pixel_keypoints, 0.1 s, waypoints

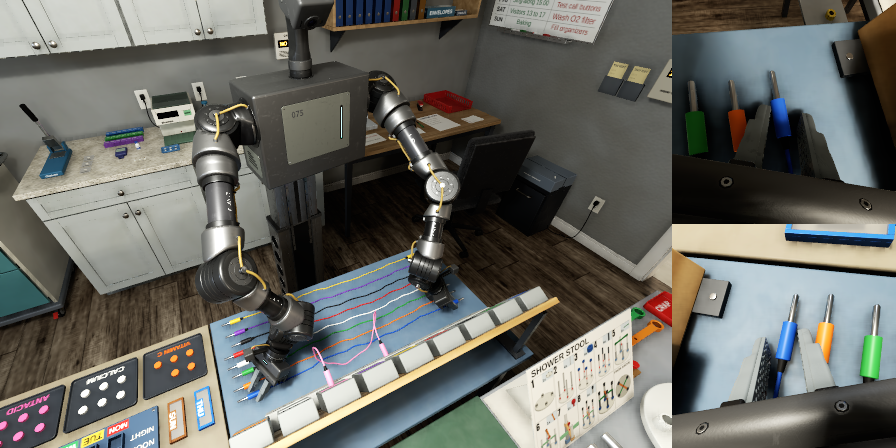R -224 472 887, -43 90 13, -74 -43 53, 27. L 409 275 1110, 66 55 51, 6 64 -77, 27. Base. Camera 944, -1 -77 -64

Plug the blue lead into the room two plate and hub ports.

R437695500422752508418745492 L598592500615618510613611491 B500500500
